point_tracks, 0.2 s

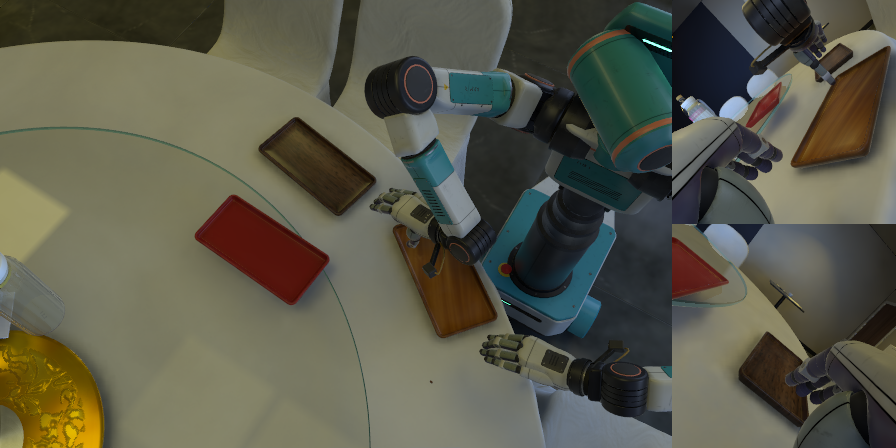R 123 0 1384, -27 18 95, -68 -73 -5, 93, tips 15 -10 122, 21 103 119, 4 105 123, -13 105 119, -28 102 98. L 344 258 1244, -33 28 90, 80 59 11, 93, tips 15 10 122, 21 -103 119, 4 -105 123, -13 -106 119, -28 -102 98. Camera 2049, -3 -46 -89
0: (413.1, 211.9, 1.271)
1: (409.5, 242.2, 1.387)
2: (374.0, 204.0, 1.382)
3: (0.015, -0.010, 0.122)
4: (0.021, 0.103, 0.119)
5: (0.004, 0.105, 0.123)
6: (-0.013, 0.105, 0.119)
7: (-0.028, 0.102, 0.098)
10: (551.3, 349.5, 1.136)
11: (534.5, 372.5, 1.250)
12: (489.5, 339.6, 1.238)
13: (0.015, 0.010, 0.122)
14: (0.021, -0.103, 0.119)
15: (0.004, -0.105, 0.123)
16: (-0.013, -0.106, 0.119)
17: (-0.028, -0.102, 0.098)

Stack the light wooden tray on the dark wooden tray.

0: (412.4, 215.1, 1.285)
1: (409.0, 244.8, 1.401)
2: (373.9, 207.0, 1.396)
10: (550.8, 349.3, 1.136)
11: (534.0, 372.3, 1.250)
12: (489.1, 339.4, 1.238)
